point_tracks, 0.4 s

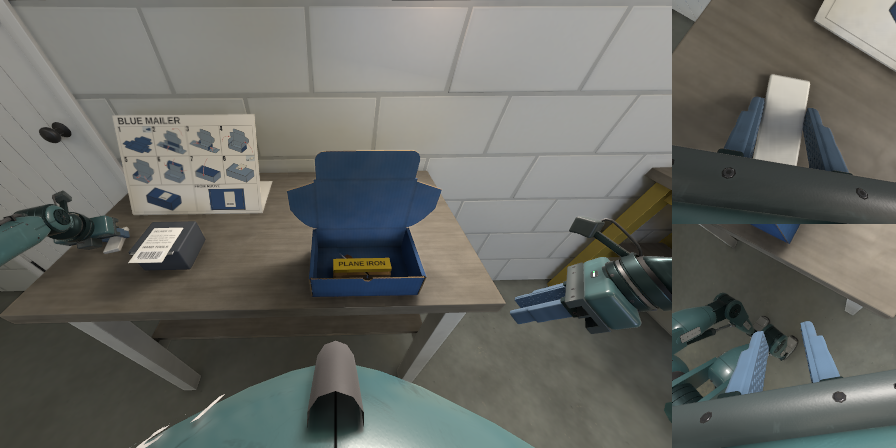R 311 140 394, -49 49 72, 68 -30 67, 33. L -640 35 688, -18 19 96, 94 -23 23, 39. Base. Head 0 43. Camera 1350, 0 -73 -68
0: (620.6, 285.6, 0.308)
1: (520.1, 316.6, 0.376)
2: (525.1, 299.3, 0.412)
10: (78.7, 228.0, 0.572)
11: (125.8, 232.7, 0.695)
12: (102.2, 237.8, 0.681)
base: (0.000, 0.000, 0.000)
head: (-0.001, 0.750)

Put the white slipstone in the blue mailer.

0: (620.1, 285.3, 0.308)
1: (519.7, 316.3, 0.376)
2: (524.7, 299.1, 0.412)
10: (76.0, 224.9, 0.562)
11: (122.7, 230.8, 0.683)
12: (103.1, 234.9, 0.673)
head: (0.000, 0.750)
